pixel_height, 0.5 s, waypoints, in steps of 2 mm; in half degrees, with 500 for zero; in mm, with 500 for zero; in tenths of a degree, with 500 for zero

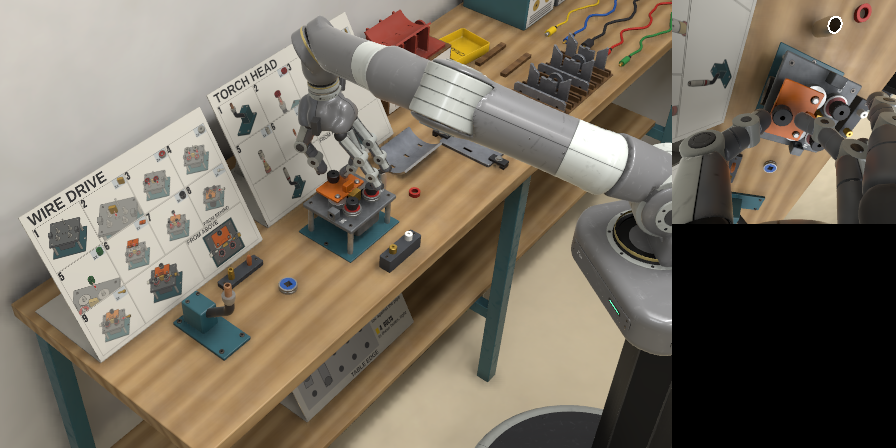R -1 1223 1504, 10 99 -3, 94 -10 -34, 26, tips 0 -27 176, 30 99 175, 0 22 178, -30 103 173. Base. Camera 2221, 0 68 74, 100 0 0

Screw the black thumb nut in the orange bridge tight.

R333166499500389500503t500499500i500522484m500502500r500520486 B500500500
